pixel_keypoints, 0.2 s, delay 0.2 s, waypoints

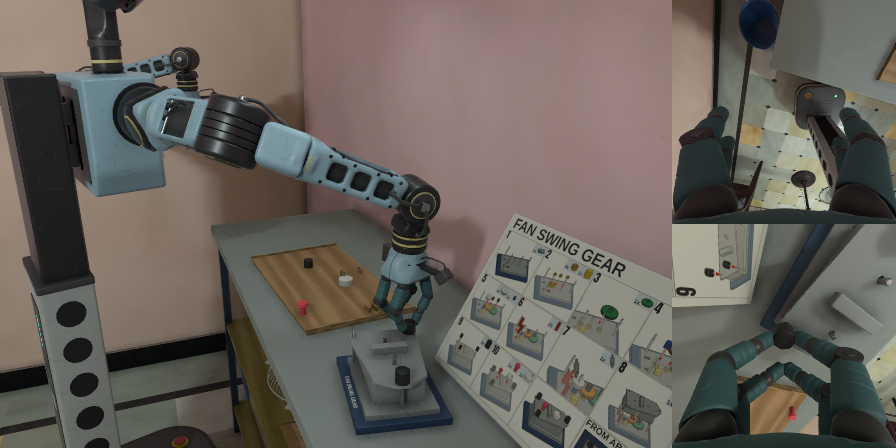R 115 163 970, -5 93 37, -75 21 -62, 16, tips 18 -16 130, 19 17 131, -19 5 127, -19 -5 127. L -425 -258 1629, 1 95 31, 57 25 -78, 112, tips 19 66 131, 19 -66 131, -19 -66 131, -19 66 131. Base. Camera 555, -1 -95 -31

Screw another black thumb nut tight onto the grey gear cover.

R570545498570629504556645488t501492499i500507499m500511502r500490502 L353307500365373500349365500 B500501500
